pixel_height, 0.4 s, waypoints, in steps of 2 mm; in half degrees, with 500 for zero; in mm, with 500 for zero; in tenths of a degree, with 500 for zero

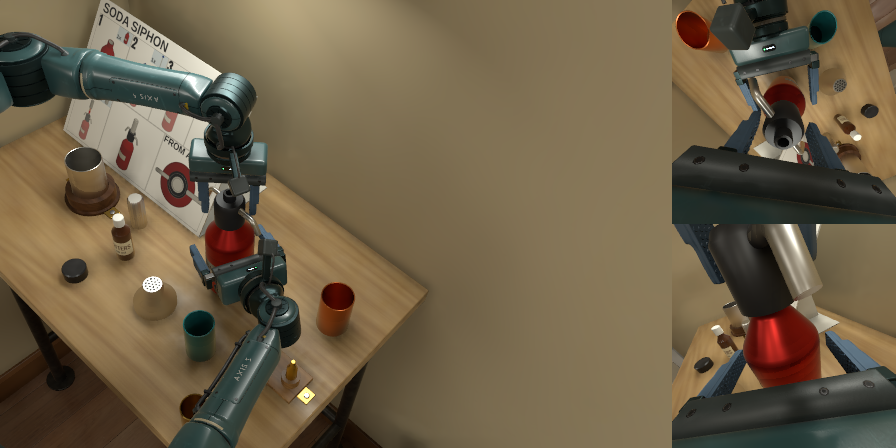R -78 844 658, -46 23 86, 88 0 47, 110. L -77 743 655, 0 100 0, -100 0 -4, 63. Base. Camera 1792, 10 76 65, 99 -13 0

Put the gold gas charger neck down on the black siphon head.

R242261481500498500500 L224175555500491498500
